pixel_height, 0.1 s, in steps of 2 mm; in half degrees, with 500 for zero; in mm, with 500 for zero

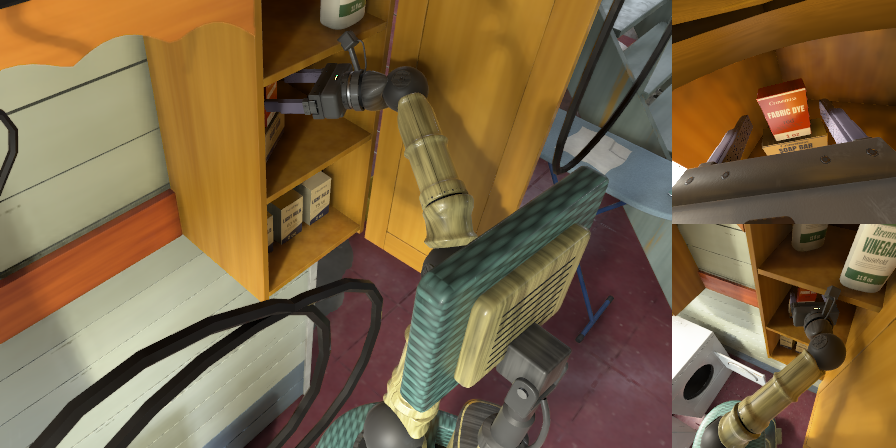R -60 575 898, -94 23 26, 27 0 96, 88. Camera 2366, 5 71 70, 100 -6 0

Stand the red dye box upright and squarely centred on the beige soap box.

R296094897499504498500
